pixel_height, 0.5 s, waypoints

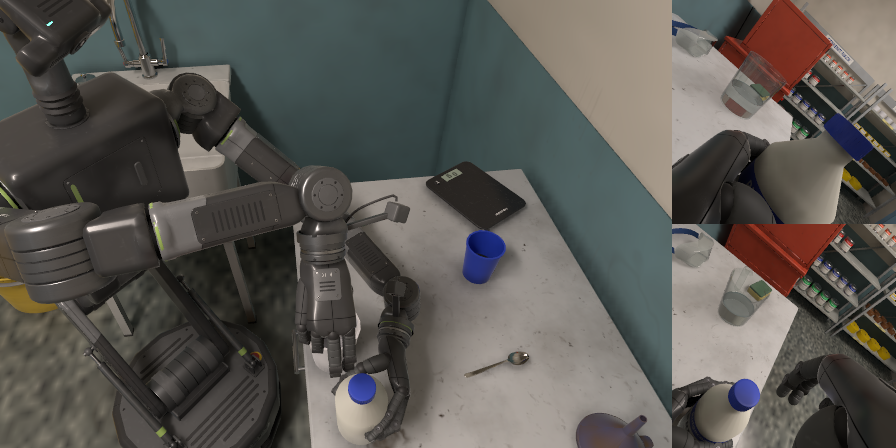R 2 614 352, 0 100 0, 9 0 -100, 58, tips 15 10 124, 24 83 125, 6 84 125, -10 40 66, -21 39 60. L 30 773 320, -79 18 -59, -60 0 80, 73, tips 16 -5 124, 20 -97 126, 4 -88 125, -13 -89 121, -28 -92 108. Camera 880, 0 72 69, 100 0 0

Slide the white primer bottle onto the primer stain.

R355370234500519500501t500500500i500500500m500501500r500500500l500500500 L348416091500504500485t499467496i501511502m501515497r500504500l500503501
